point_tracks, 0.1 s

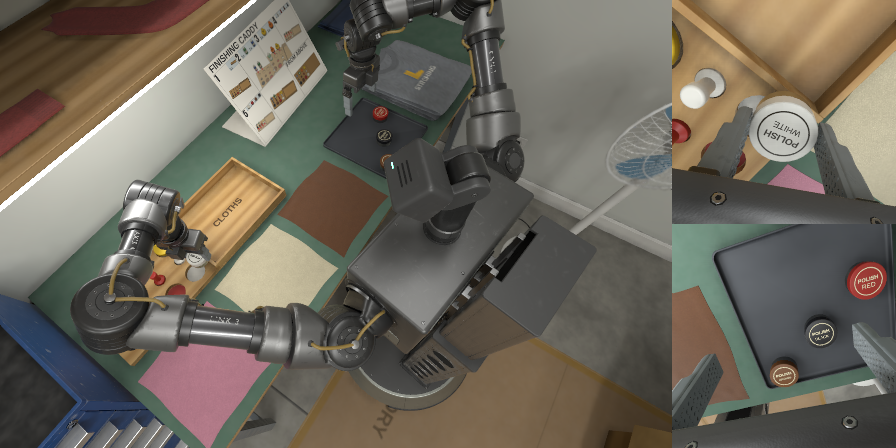R 73 -369 1045, 4 46 89, 61 -72 34, 110. L -375 83 952, 5 45 89, 99 11 -11, 53. Base. Camera 958, -4 -45 -89
0: (360.8, 63.0, 0.938)
1: (346.8, 111.4, 1.023)
2: (372.4, 84.9, 1.067)
10: (175.1, 234.8, 0.845)
11: (208.0, 255.3, 0.948)
12: (182.4, 252.1, 0.956)
base: (0.000, 0.000, 0.000)

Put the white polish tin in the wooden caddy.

0: (360.7, 63.1, 0.938)
1: (346.7, 111.5, 1.023)
2: (372.4, 84.9, 1.067)
10: (167.5, 243.1, 0.846)
11: (200.2, 261.8, 0.950)
12: (176.0, 260.4, 0.955)
